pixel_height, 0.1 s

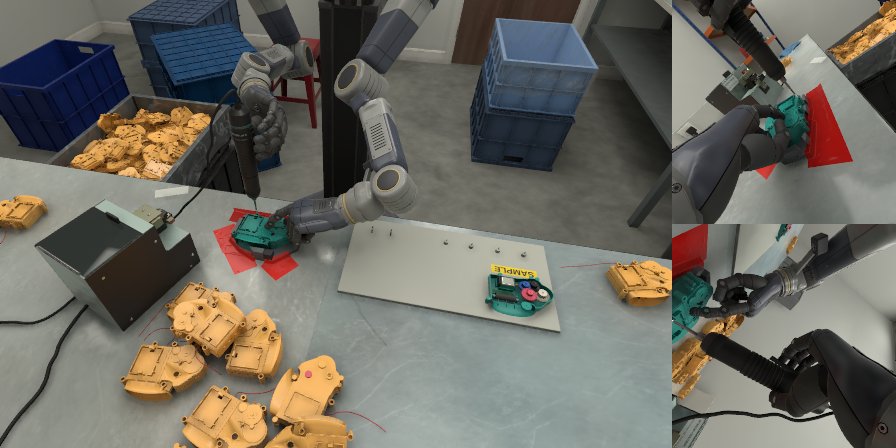R -157 411 602, -38 8 -92, 92 0 -38, 38, tips 14 21 124, 22 74 126, 4 73 125, -12 73 121, -27 76 109. L -76 592 544, -37 93 1, 93 37 -4, 0, tips 32 -78 95, 29 -110 121, 5 -40 64, -10 -37 59, -22 -37 54. Base. Camera 611, 0 71 70, 100 0 0

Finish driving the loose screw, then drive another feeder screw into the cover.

R247147199500500500485t498510498i500495499m500496499r500499500l500500500 L297240012500500497500t501500500i499512504m500500500r500500500l500500500 B500500500
